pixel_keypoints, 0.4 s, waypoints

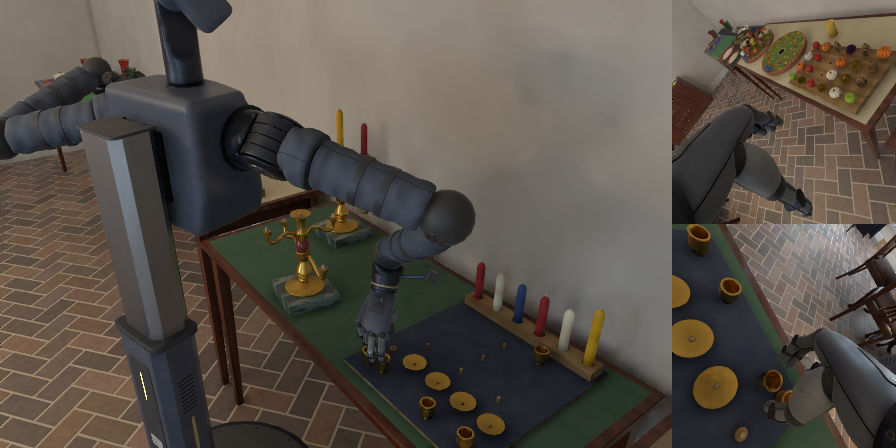R 109 282 1237, 10 81 58, -42 56 -71, 53, tips 15 13 124, 24 80 125, 6 80 125, -10 41 66, -21 39 59. L -630 -277 1615, 3 89 45, 19 44 -88, 96, tips 15 12 123, 21 -106 124, 4 -106 125, -13 -107 122, -28 -104 102. Camera 889, -3 -89 -45

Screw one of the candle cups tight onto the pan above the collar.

R544637508551678503542707510t500506500i500493500m500494500r500500500l500500500 L280300501286368500292352500
